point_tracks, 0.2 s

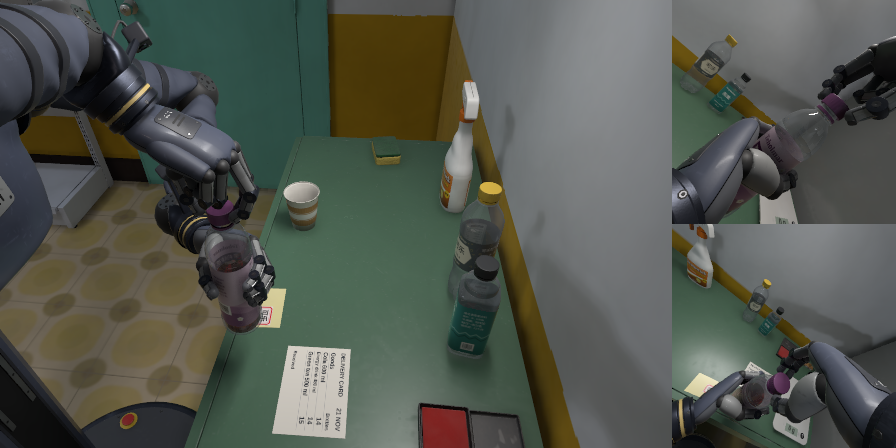R -142 -20 543, 1 76 65, 100 5 -8, 32, tips 14 24 124, 24 71 126, 5 70 126, -10 43 56, -22 42 51. L -138 85 593, 10 64 -76, -99 12 -3, 30, tips 16 -25 123, 21 -70 124, 4 -68 123, -12 -71 122, -27 -74 109. Camera 1506, -2 -76 -65
0: (195.0, 114.5, 0.464)
1: (195.3, 204.9, 0.545)
2: (237.5, 207.0, 0.541)
3: (0.014, 0.024, 0.124)
4: (0.024, 0.071, 0.126)
5: (0.005, 0.070, 0.126)
6: (-0.010, 0.043, 0.056)
7: (-0.022, 0.042, 0.051)
10: (235.7, 228.4, 0.684)
11: (210.9, 290.3, 0.592)
12: (248.7, 285.6, 0.594)
13: (0.016, -0.025, 0.123)
14: (0.021, -0.070, 0.124)
15: (0.004, -0.068, 0.123)
16: (-0.012, -0.071, 0.122)
17: (-0.027, -0.074, 0.109)

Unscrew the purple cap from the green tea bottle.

0: (194.2, 115.0, 0.464)
1: (189.7, 205.0, 0.545)
2: (242.0, 208.0, 0.539)
3: (0.015, 0.018, 0.124)
4: (0.024, 0.077, 0.125)
5: (0.006, 0.078, 0.125)
6: (-0.010, 0.042, 0.060)
7: (-0.022, 0.041, 0.054)
10: (235.4, 227.9, 0.683)
11: (216.1, 289.6, 0.592)
12: (242.8, 286.3, 0.593)
13: (0.016, -0.042, 0.119)
14: (0.021, -0.062, 0.123)
17: (-0.026, -0.069, 0.109)
